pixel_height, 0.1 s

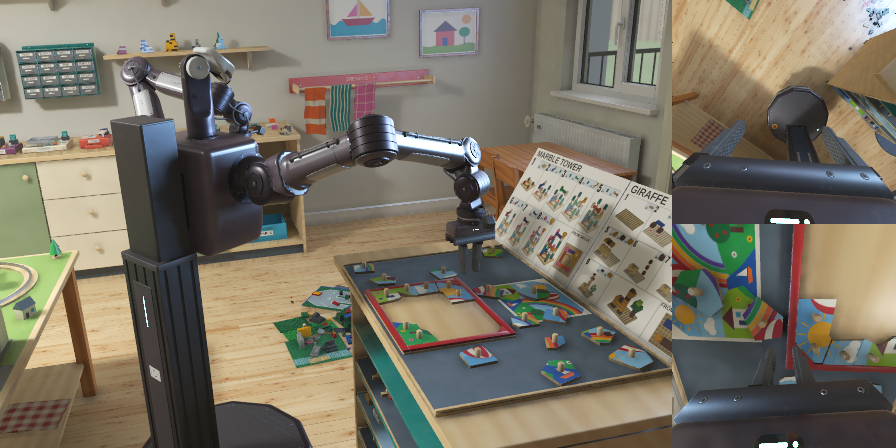R 301 599 1403, 0 100 0, -94 0 -34, 24. L -297 463 1800, 0 100 0, 74 0 -67, 110. Base. Camera 667, -1 32 95, 100 4 0

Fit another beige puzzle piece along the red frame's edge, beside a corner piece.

R475259070500497499500 L243182205500500500500 B500500500
